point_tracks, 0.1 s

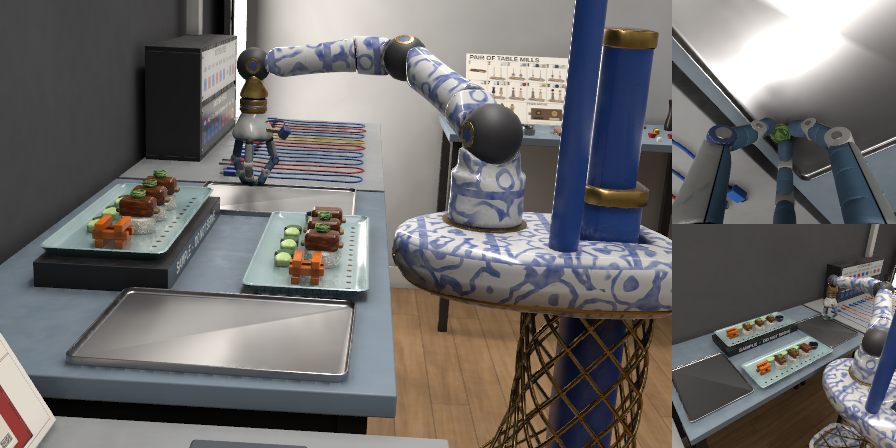R -186 -100 2000, -4 97 24, -91 7 -41, 18, tips 0 -20 146, 12 7 145, -15 10 146. Base. Camera 450, 5 -97 -26
0: (252.1, 124.3, 1.970)
1: (259.4, 177.6, 2.007)
2: (243.1, 178.4, 1.992)
3: (0.000, -0.020, 0.146)
4: (0.012, 0.007, 0.145)
5: (-0.015, 0.010, 0.146)
base: (0.000, 0.000, 0.000)

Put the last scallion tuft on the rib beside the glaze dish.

0: (254.5, 108.8, 1.951)
1: (258.6, 163.1, 1.985)
2: (248.6, 163.5, 1.976)
3: (0.000, -0.013, 0.144)
4: (0.008, 0.005, 0.143)
5: (-0.008, 0.004, 0.143)
